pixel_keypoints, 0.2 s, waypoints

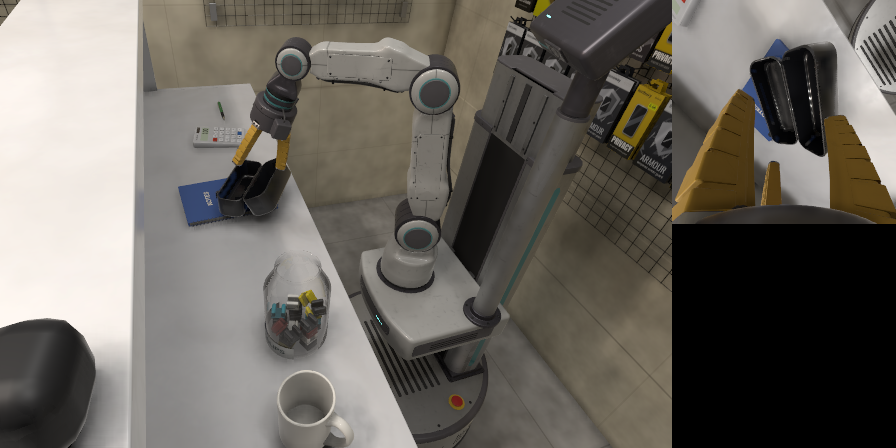R -179 -149 957, -42 67 62, 90 40 18, 86. Camera 643, 7 -76 -64

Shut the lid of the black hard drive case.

R458342501411382491449418501
